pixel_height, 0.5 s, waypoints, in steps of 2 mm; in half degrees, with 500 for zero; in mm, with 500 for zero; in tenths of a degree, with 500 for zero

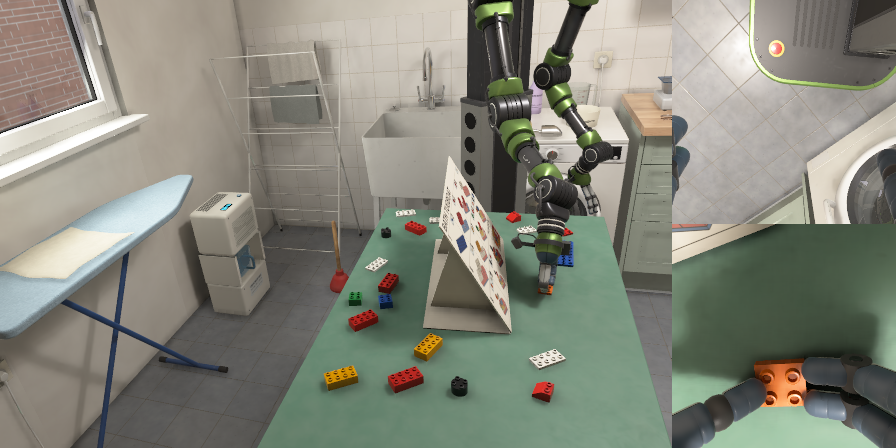R 433 743 1029, -3 100 -6, 44 7 90, 21, tips 0 -19 129, 12 19 130, -12 19 130. L 849 905 1793, 1 100 -4, -44 4 90, 126, tips 0 75 145, 12 -74 147, -12 -74 147. Base. Camera 1627, -5 44 89, 99 11 0

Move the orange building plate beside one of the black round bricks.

R541267469500504501485t500504499i500497499m500497499 Li500500500m500500500 B500500500
